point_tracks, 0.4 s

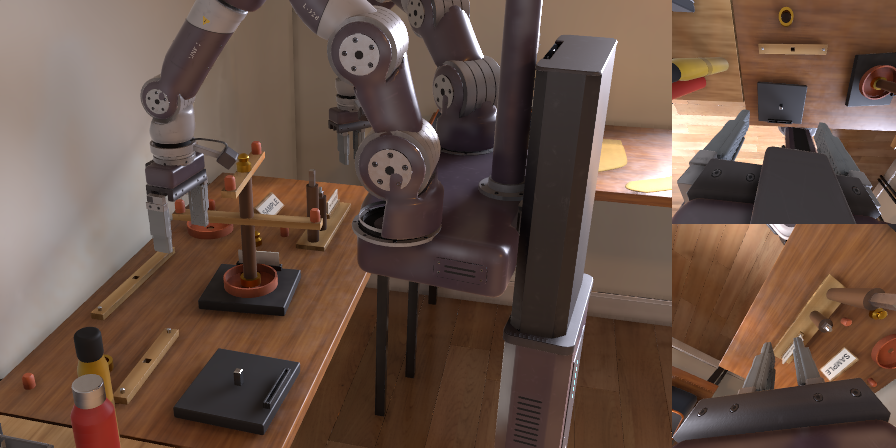R 36 -159 1895, 1 91 42, -87 22 -45, 28. L -247 11 1276, 1 90 43, 40 -40 83, 94. Base. Camera 856, -1 -90 -43
0: (349.9, 107.2, 1.844)
1: (358.8, 154.2, 1.905)
2: (341.3, 157.9, 1.884)
10: (173.9, 159.4, 1.224)
11: (200.0, 215.8, 1.323)
12: (160.3, 244.7, 1.228)
base: (0.000, 0.000, 0.000)

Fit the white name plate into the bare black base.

0: (334.6, 131.0, 1.929)
1: (344.4, 177.3, 1.978)
2: (325.1, 176.6, 1.983)
10: (174.0, 159.5, 1.224)
11: (200.1, 215.9, 1.323)
12: (160.4, 244.7, 1.228)
